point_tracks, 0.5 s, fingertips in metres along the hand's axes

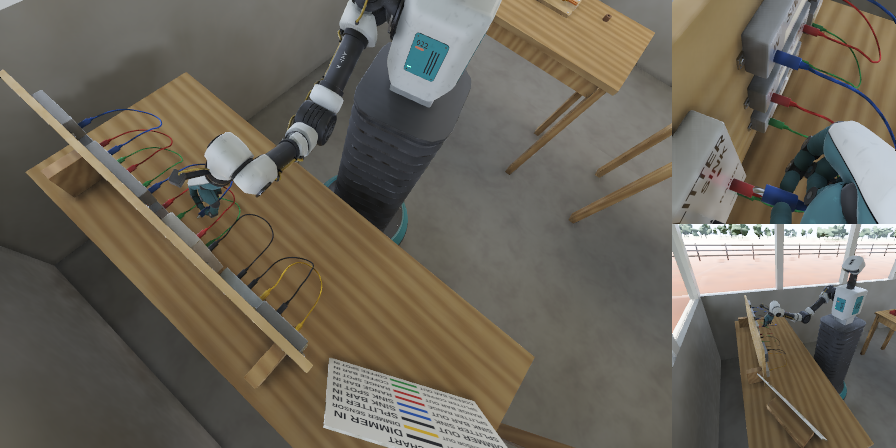R -322 -27 795, -11 79 61, -74 -47 48, 2, tips 18 34 106, 19 57 108, 6 45 63, -10 43 56, -22 42 51. Base. Camera 1009, 11 -38 -92
0: (198.4, 169.3, 0.723)
1: (208.1, 214.2, 0.790)
2: (203.3, 210.2, 0.801)
3 thumb: (0.018, 0.034, 0.106)
4 index: (0.019, 0.057, 0.108)
5 middle: (0.006, 0.045, 0.063)
6 ring: (-0.010, 0.043, 0.056)
7 little: (-0.022, 0.042, 0.051)
base: (0.000, 0.000, 0.000)

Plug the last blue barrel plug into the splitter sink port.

0: (187.2, 177.9, 0.710)
1: (197.0, 222.6, 0.778)
2: (192.9, 218.6, 0.788)
3 thumb: (0.018, 0.039, 0.104)
4 index: (0.019, 0.052, 0.106)
7 little: (-0.021, 0.042, 0.051)
